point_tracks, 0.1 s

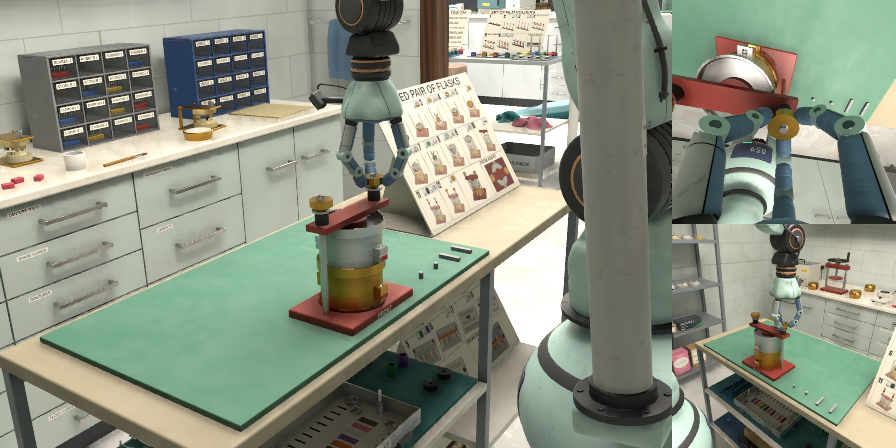R 57 -74 1123, 4 95 32, 82 -21 53, 27, tips 0 -22 146, 19 10 146, -19 10 146. Base. Camera 499, -4 -95 -32
0: (370.5, 97.0, 1.084)
1: (360.0, 178.0, 1.110)
2: (384.4, 172.4, 1.135)
3: (0.000, -0.022, 0.146)
4: (0.019, 0.010, 0.146)
5: (-0.019, 0.010, 0.146)
base: (0.000, 0.000, 0.000)

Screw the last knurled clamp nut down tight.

0: (370.5, 96.3, 1.083)
1: (361.9, 175.2, 1.120)
2: (382.7, 173.8, 1.124)
3: (0.000, -0.008, 0.140)
4: (0.001, 0.001, 0.137)
5: (-0.004, -0.001, 0.137)
